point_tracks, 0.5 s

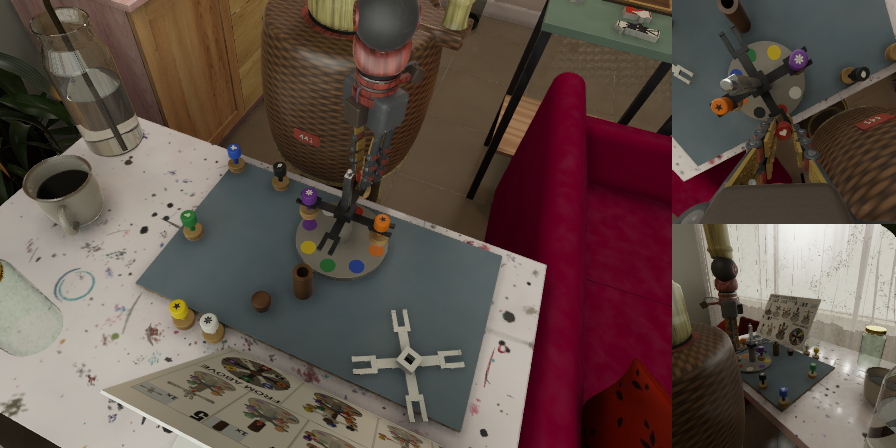R 50 -97 765, -5 59 80, -64 -64 43, 24. Camera 680, 5 -59 -80
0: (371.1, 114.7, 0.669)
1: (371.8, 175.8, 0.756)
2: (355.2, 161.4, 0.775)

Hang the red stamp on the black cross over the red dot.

0: (367.5, 123.4, 0.665)
1: (367.7, 183.2, 0.753)
2: (352.5, 169.8, 0.770)
